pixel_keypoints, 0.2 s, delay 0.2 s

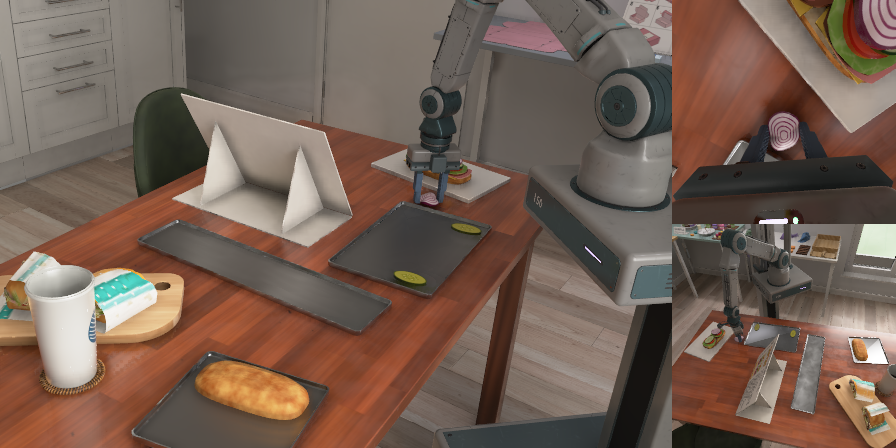R 209 -62 1702, -6 89 45, 98 -3 19, 43. Base. Camera 717, 5 -89 -45

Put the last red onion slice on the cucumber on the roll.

R599362490580437491604437490 B500500500
